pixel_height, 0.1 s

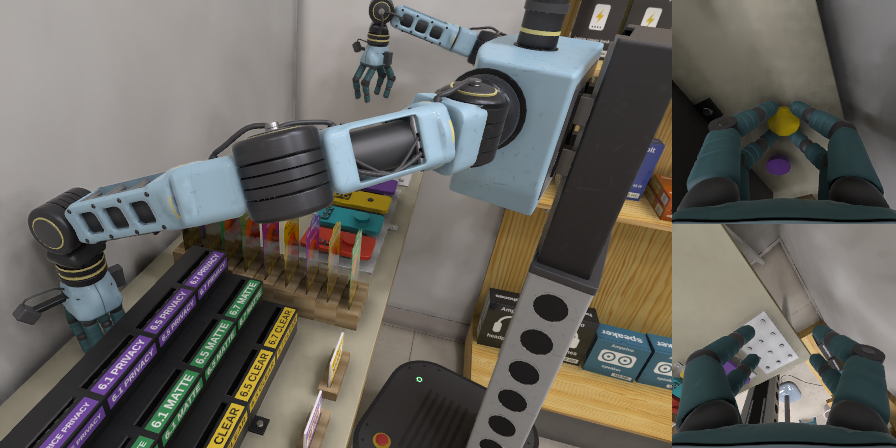R 129 381 1316, 0 100 0, 75 0 66, 59, tips 18 -38 131, 19 38 131, -19 38 131, -19 -37 131. L -318 552 501, 0 100 0, -76 0 65, 12, tips 19 14 131, 19 -14 131, -19 -14 131, -19 14 131. Base. Camera 568, 4 53 85, 100 -7 0

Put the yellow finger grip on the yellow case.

R371093186500500500501t500500500i500500500m500500500r500500500 L101337026500500500488t500496499i500506498m500506498r500494498 B500500500
